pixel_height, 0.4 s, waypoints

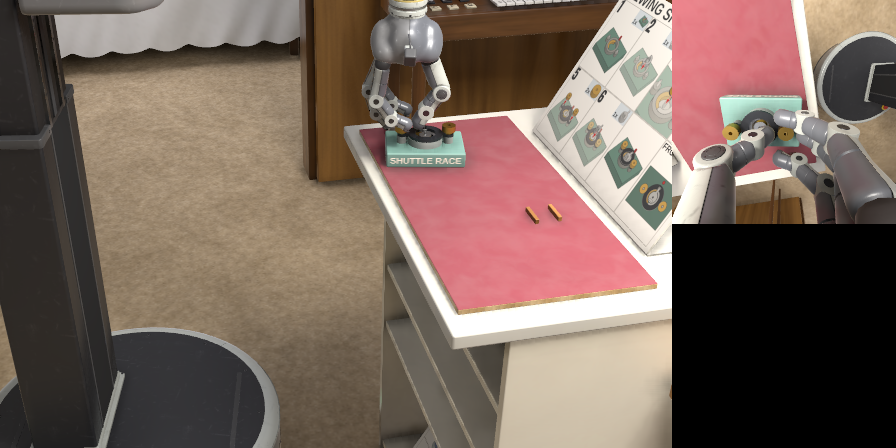R 109 636 1414, 0 100 0, -100 0 6, 29, tips 0 -25 176, 30 -4 167, 0 27 178, -30 -4 167. Base. Camera 717, 0 51 86, 100 1 0

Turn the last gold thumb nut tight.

R402115081500413500499t500500500i500500501m500500500r500501500 B500500500
